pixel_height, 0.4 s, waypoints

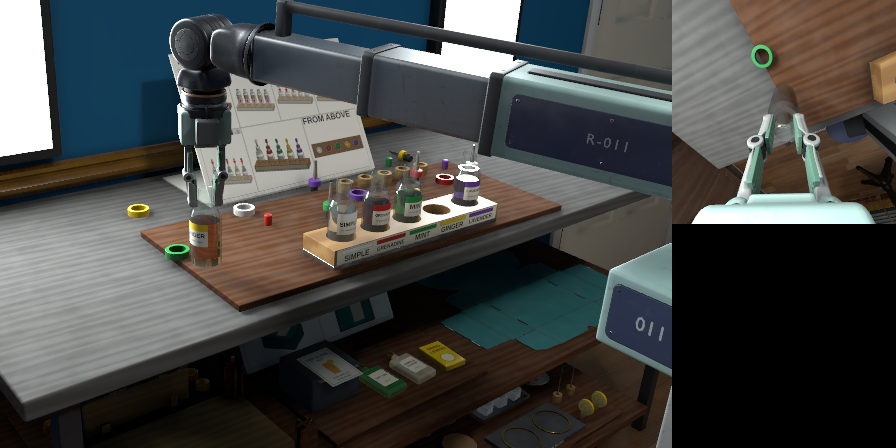R -173 443 1133, 0 100 0, 97 0 25, 24. Base. Camera 588, 2 39 92, 100 -5 0

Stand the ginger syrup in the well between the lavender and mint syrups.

R219174173500500500476
